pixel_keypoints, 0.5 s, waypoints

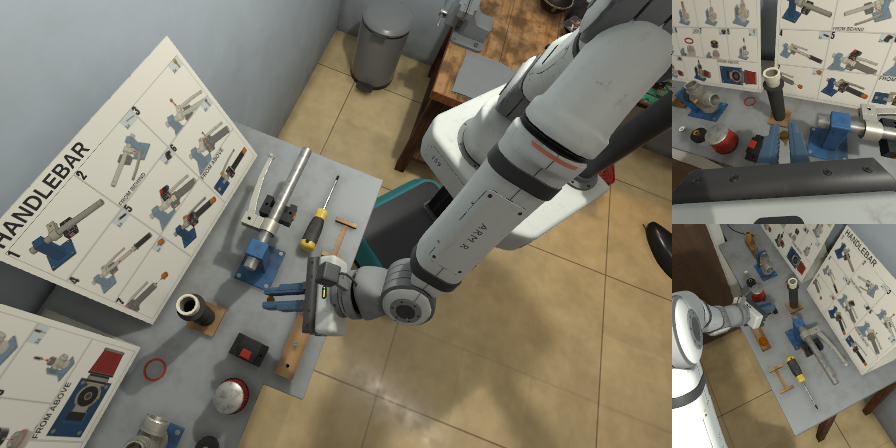R -101 120 579, -90 13 42, 5 -92 38, 11. Camera 745, 13 -38 -92

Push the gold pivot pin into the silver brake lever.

R477504506414508525419491518
